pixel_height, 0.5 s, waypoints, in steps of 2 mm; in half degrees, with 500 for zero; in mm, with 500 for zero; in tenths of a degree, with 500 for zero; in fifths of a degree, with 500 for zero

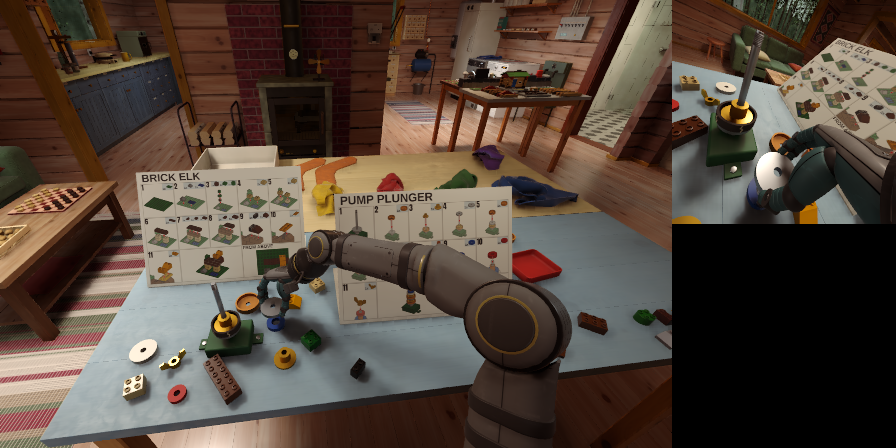R -140 514 438, -20 95 -24, -77 0 63, 46, tips 13 9 105, 20 68 106, 5 69 105. Base. Head -5 34. Camera 1356, 0 56 83, 100 0 0

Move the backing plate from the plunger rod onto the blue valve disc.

R274312409500500500485t500510499i499495500m500494499 E501500
